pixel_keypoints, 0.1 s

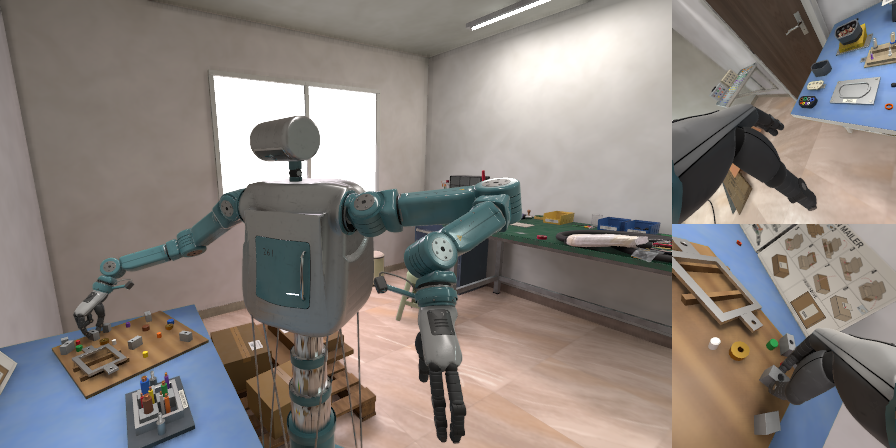R -839 372 1138, 2 98 19, -46 17 -87, 6, tips 15 32 124, 16 60 125, 6 45 63. L 148 266 497, 1 98 19, 0 -19 98, 96, tips 15 12 123, 21 -106 124, 4 -106 125. Base. Camera 606, -2 -98 -19

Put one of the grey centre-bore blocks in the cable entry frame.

R252610500260658496255661504t501514496i502487495m500499501 L600652500
